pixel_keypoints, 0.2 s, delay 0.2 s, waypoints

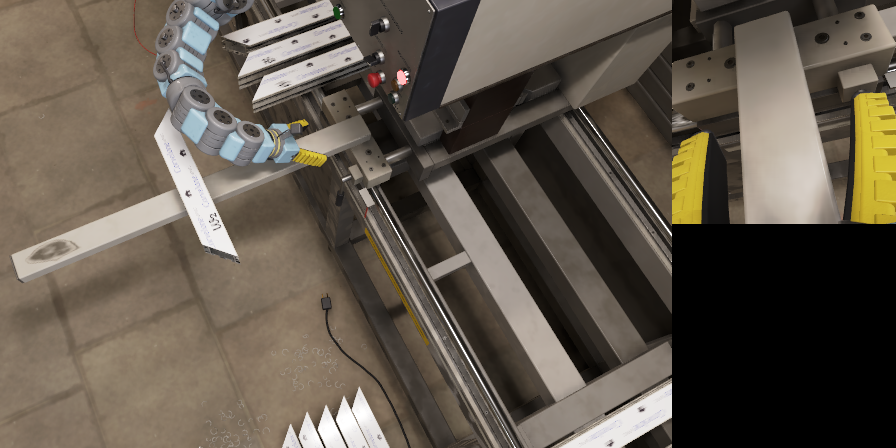R -54 -202 1528, 68 -10 72, 45 84 -30, 81. Base. Camera 2293, 5 -37 -93

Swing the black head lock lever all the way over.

R448410479481394475490421484 B500500500
